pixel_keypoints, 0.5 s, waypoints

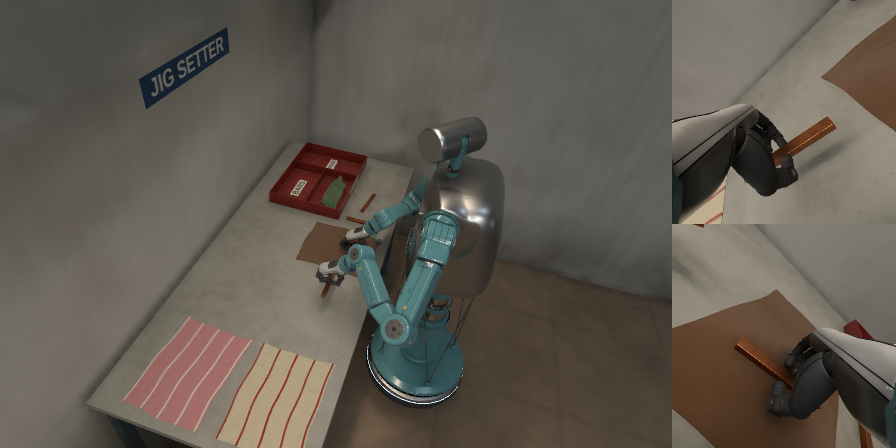R 69 116 1835, -7 77 64, -97 -21 14, 15, tips 17 26 107, 17 68 108, 6 43 74. L -27 219 1598, -7 75 66, 97 19 -12, 4, tips 16 -32 108, 18 -58 110, 6 -45 63. Base. Camera 1292, 6 -75 -66

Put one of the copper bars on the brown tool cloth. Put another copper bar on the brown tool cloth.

R519500490521534490510531491t500499500i500501500m500500500 L494554500494588500489587499t501492495i504516488m500500500 B500500500
